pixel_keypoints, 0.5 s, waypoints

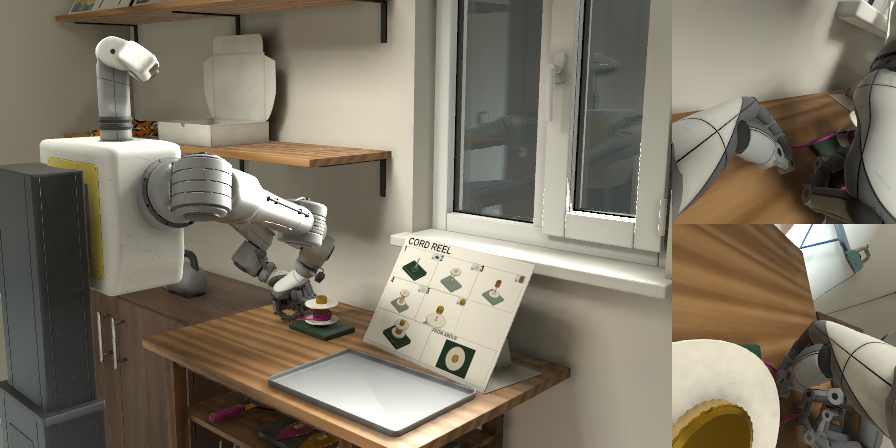R -123 263 2153, 15 87 47, -99 16 3, 0, tips 19 45 124, 19 56 125, 7 47 74, -11 43 66. L -87 243 2206, 35 80 -48, -87 10 -48, 0, tips 19 -44 123, 20 -56 124, 7 -49 68, -11 -47 60. Base. Camera 673, -1 -98 -19

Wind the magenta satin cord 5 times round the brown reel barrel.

R447577499460630499453631499t502517491i503485491m500501494r500502495 L455573500t502485492i503514491m500500500r500501500 B500500500
